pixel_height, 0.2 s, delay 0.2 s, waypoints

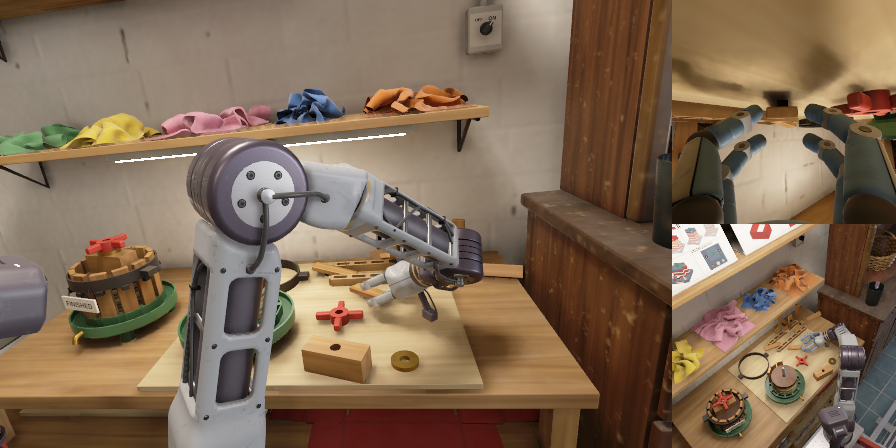R 56 405 768, -46 54 70, -83 0 -55, 43, tips 19 -29 147, 18 30 146, -18 29 146, -18 -29 147. Base. Camera 458, -3 31 95, 99 11 0

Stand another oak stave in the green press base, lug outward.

R380288053500500500479t500512500i500488500m500488500r500512500 B500500500
